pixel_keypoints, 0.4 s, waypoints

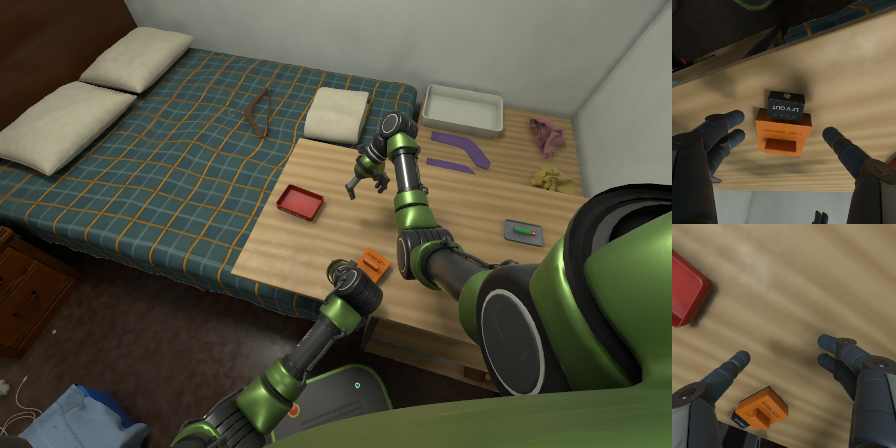R 95 -103 949, 0 53 85, 93 -32 20, 74, tips 0 -46 145, 12 44 147, -12 44 147. L 54 156 842, 28 25 93, -77 -52 37, 86, tips 0 52 145, 12 -51 146, -12 -51 146. Base. Camera 1646, 0 -53 -85

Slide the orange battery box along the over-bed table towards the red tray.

R533411501518456503539446498t500513500i500488500m500488500 L507580523506570517531599522t500495500i500505500m500505500 B500500500
